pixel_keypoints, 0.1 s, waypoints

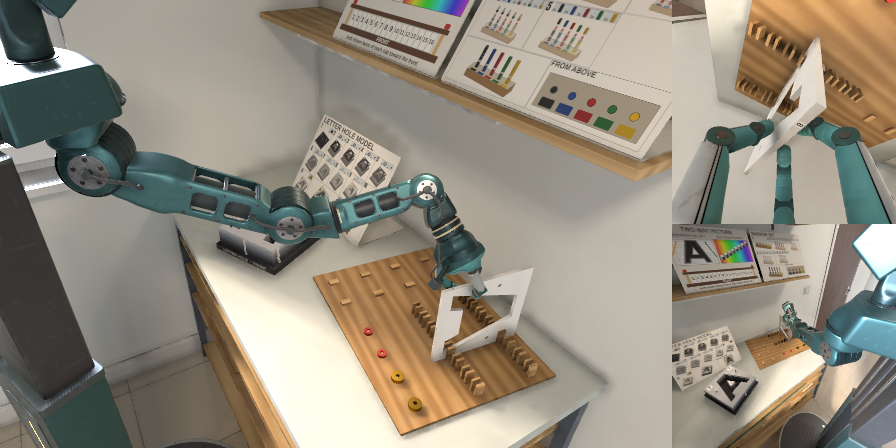R 282 131 1016, 37 68 63, -36 -51 78, 29, tips 0 -22 153, 20 12 152, -20 11 152. Base. Camera 1713, 1 -83 -55

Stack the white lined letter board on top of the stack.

R619536500637600503626582496t500505500i496498500m504498500 B500500500
